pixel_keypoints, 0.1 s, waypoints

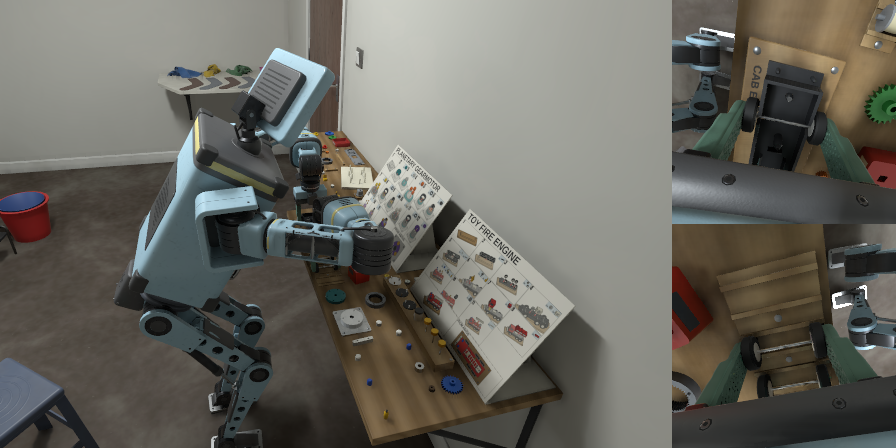R -31 131 1428, -3 86 51, -96 11 -25, 71. L -94 -22 1646, -3 86 52, 96 -12 26, 71. Base. Camera 871, 4 -86 -51

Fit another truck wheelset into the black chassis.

R490512500502557499477563501 L473446501484488500462493502 B500501500
